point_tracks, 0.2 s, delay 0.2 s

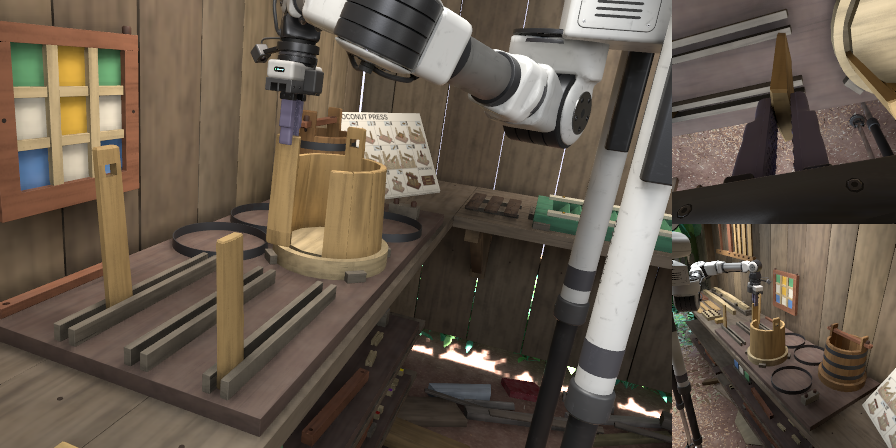R -79 -147 929, -12 97 23, 39 -17 91, 12. Base. Camera 430, 10 -95 -29
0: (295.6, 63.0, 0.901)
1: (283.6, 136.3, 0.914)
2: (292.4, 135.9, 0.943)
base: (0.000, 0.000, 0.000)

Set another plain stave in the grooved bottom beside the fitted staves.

0: (302.9, 62.4, 0.980)
1: (289.7, 129.2, 1.004)
2: (299.0, 130.0, 1.016)
